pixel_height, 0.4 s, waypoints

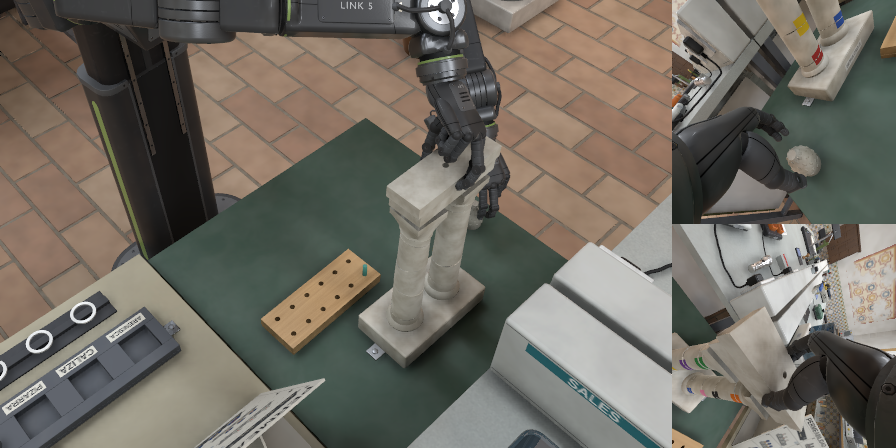R 142 706 677, -31 90 -29, 70 2 -71, 52, tips 14 10 106, 20 75 107, 6 74 105, -8 36 47, -18 35 43. L 253 1001 878, 0 100 0, -32 0 95, 56, tips 13 -5 105, 20 -73 106, 6 -74 105, -8 -34 55, -18 -33 50. Base. Camera 1067, 0 77 63, 100 0 0

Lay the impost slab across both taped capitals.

R441170353500500500485t498536489i499487501m499480496r500500500l500500500 L475199066500500500501t500500500i500500500m500500500r500500499l500500500 B500500500
